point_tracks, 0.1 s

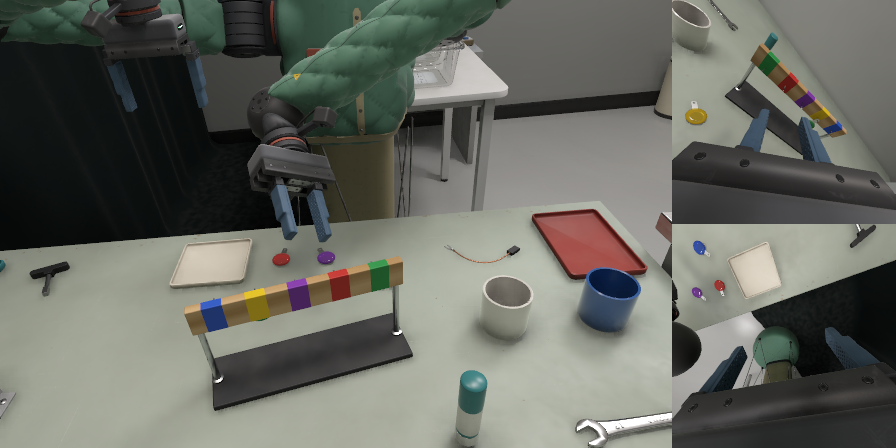R -272 -197 723, 9 81 57, -99 2 12, 110. L -38 8 598, 26 84 -48, -82 -8 -57, 42. Camera 475, -9 -82 -57
0: (139.2, 18.7, 0.655)
1: (203.6, 97.2, 0.716)
2: (126.0, 101.8, 0.731)
10: (287.0, 158.9, 0.656)
11: (285.2, 227.3, 0.580)
12: (325.3, 230.7, 0.615)

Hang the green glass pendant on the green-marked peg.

0: (139.2, 18.6, 0.655)
1: (203.6, 97.1, 0.716)
2: (126.0, 101.8, 0.731)
10: (274.3, 168.9, 0.665)
11: (268.5, 235.5, 0.586)
12: (312.3, 236.0, 0.614)
